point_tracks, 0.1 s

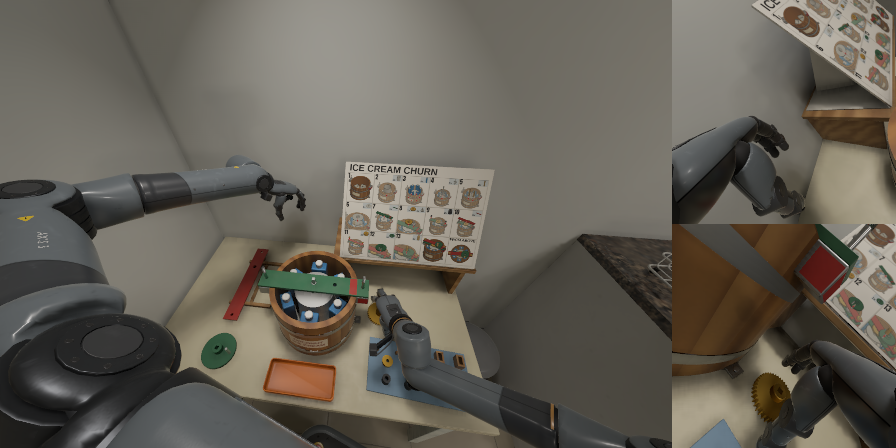R 146 293 725, 3 55 84, -17 -82 54, 96, tips 17 -10 123, 29 103 125, 6 103 125, -13 41 66. L -154 -44 768, 2 72 69, -71 49 -50, 62, tips 16 -7 124, 27 -86 125, 6 -86 125, -13 -40 67. Base. Camera 747, 0 -74 -67
0: (386.2, 304.3, 0.625)
1: (385.3, 332.9, 0.694)
2: (375.3, 295.6, 0.757)
3: (0.017, -0.010, 0.123)
4: (0.029, 0.103, 0.125)
5: (0.006, 0.103, 0.125)
6: (-0.013, 0.041, 0.066)
10: (284.0, 180.4, 0.685)
11: (280.1, 216.0, 0.747)
12: (299.6, 204.8, 0.788)
13: (0.016, -0.007, 0.124)
14: (0.027, -0.086, 0.125)
15: (0.006, -0.086, 0.125)
16: (-0.013, -0.040, 0.067)
base: (0.000, 0.000, 0.000)

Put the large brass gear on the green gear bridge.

0: (385.2, 302.1, 0.639)
1: (384.7, 330.2, 0.708)
2: (374.9, 293.9, 0.771)
4: (0.028, 0.103, 0.125)
6: (-0.013, 0.041, 0.065)
10: (284.0, 180.4, 0.685)
11: (280.0, 216.0, 0.748)
12: (299.6, 204.9, 0.789)
16: (-0.013, -0.040, 0.066)
